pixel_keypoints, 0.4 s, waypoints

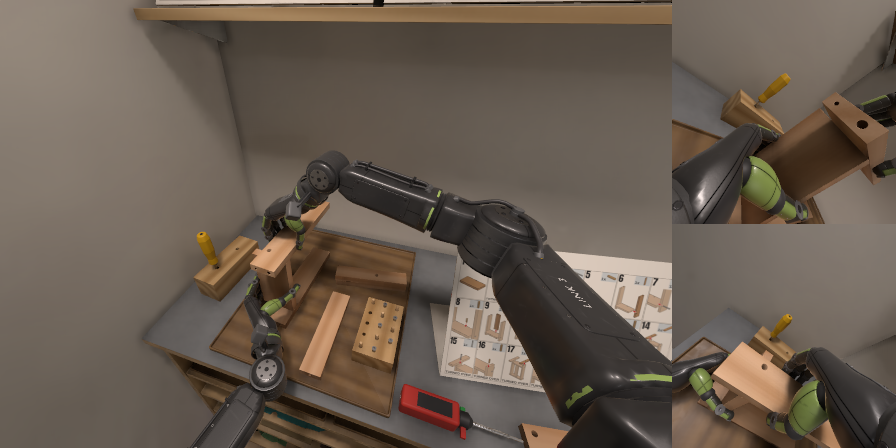R -117 40 635, -1 78 63, -92 -25 29, 53, tips 15 13 124, 21 81 125, 4 81 125, -13 82 122, -27 75 109. L -147 145 683, 40 -57 71, 92 25 -31, 86, tips 15 5 124, 21 -103 125, 4 -89 127, -13 -93 123, -29 -96 106. Base. Head -13 38. Camera 633, 0 -79 -61

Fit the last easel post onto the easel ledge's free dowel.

R443463504465533501435519506t500495499i501505500m500505500r500506500l500506500 L411643501456592505426576498t500446497i500521504m500513498r501508500l500504501
